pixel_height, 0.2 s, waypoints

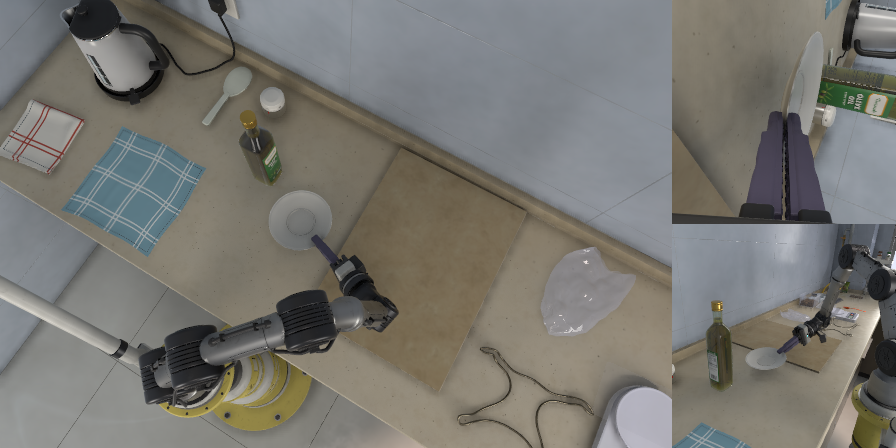R -50 1069 275, -55 42 72, -26 -91 33, 2. Camera 1138, -1 96 29, 100 1 0

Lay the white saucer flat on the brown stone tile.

R336247073500507501498
